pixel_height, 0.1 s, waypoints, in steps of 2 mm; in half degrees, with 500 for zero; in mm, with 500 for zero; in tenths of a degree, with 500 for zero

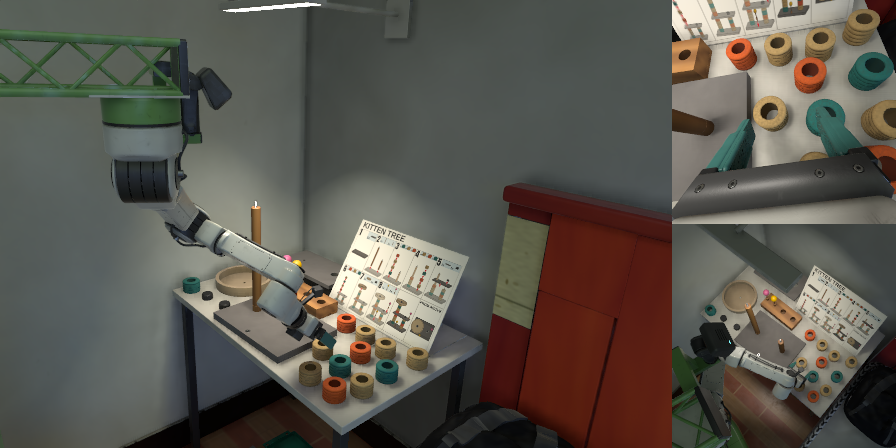R -19 727 1210, 48 72 50, 72 0 -70, 82. Base. Camera 1541, 1 31 95, 100 -4 0

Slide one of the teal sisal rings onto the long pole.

R331345401506511493500 B500500500
